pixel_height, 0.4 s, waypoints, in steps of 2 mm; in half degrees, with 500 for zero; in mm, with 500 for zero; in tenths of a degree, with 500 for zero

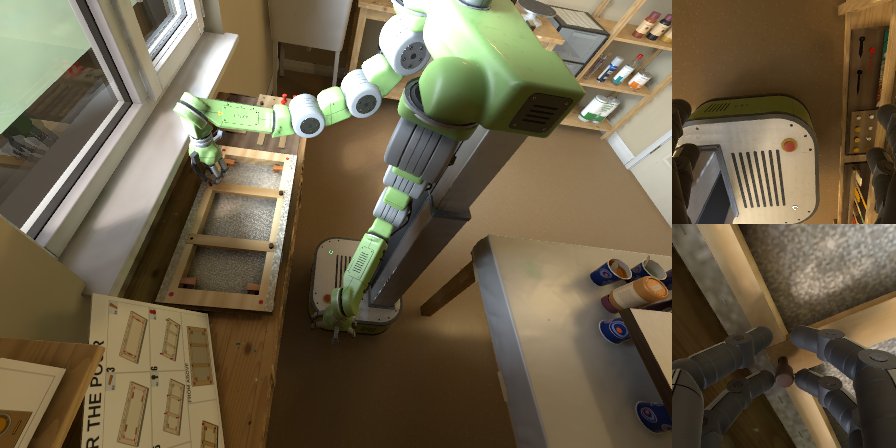R -300 789 696, 0 100 0, 91 0 -42, 12, tips 19 -15 146, 18 13 146, -18 15 146, -18 -16 146. L 143 1064 298, 0 100 0, -99 0 16, 126, tips 18 74 147, 18 -74 147, -18 -74 147, -18 74 147. Base. Camera 1636, 12 82 56, 99 -14 0

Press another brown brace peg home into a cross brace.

R211174425500500500512t500495500i500507500m500503500r500497500 L332326286500500500500 B500500500
